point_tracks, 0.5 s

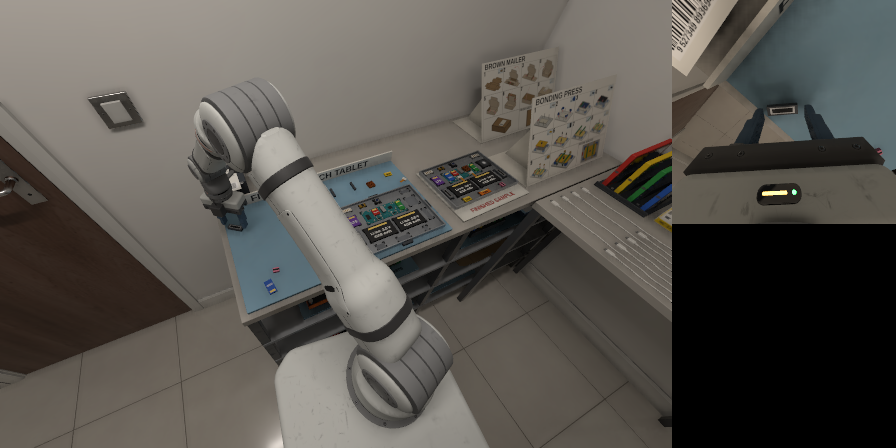R -316 -6 841, 0 62 78, 98 17 -14, 58. Base. Head -17 52. Camera 697, 0 -62 -78
0: (220.2, 193.8, 0.747)
1: (221.6, 219.0, 0.847)
2: (244.8, 223.3, 0.836)
base: (0.000, 0.000, 0.000)
head: (-0.299, 0.899)

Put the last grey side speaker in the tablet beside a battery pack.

0: (219.4, 194.9, 0.749)
1: (220.7, 219.9, 0.849)
2: (243.8, 224.2, 0.838)
